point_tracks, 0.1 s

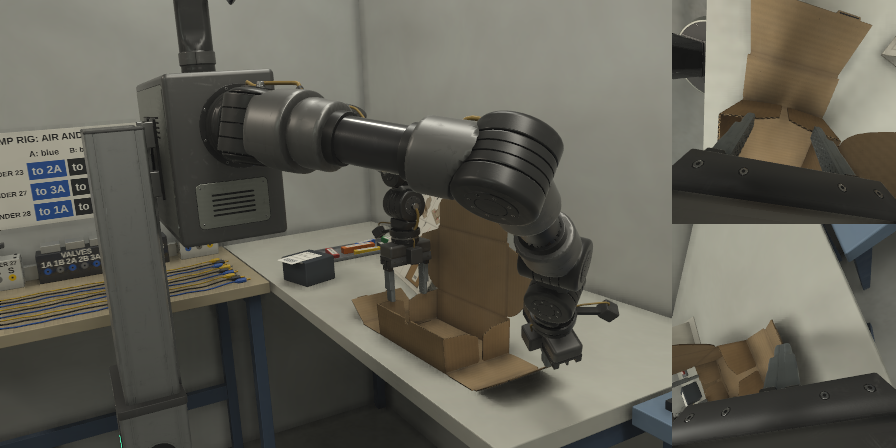R 369 232 1037, 22 65 73, 23 69 -68, 0. L 166 158 1394, 7 98 21, 88 -15 45, 78. Base. Camera 540, -7 -98 -21
0: (551.1, 320.8, 0.950)
1: (545.4, 352.4, 1.044)
2: (550.9, 362.2, 1.030)
10: (404.3, 240.9, 1.369)
11: (423.7, 286.7, 1.416)
12: (388.6, 295.4, 1.371)
base: (0.000, 0.000, 0.000)

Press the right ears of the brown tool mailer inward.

0: (558.6, 342.5, 0.945)
1: (547.9, 367.5, 1.046)
2: (555.0, 377.1, 1.033)
10: (402.8, 246.7, 1.369)
11: (422.7, 292.1, 1.416)
12: (387.0, 301.3, 1.372)
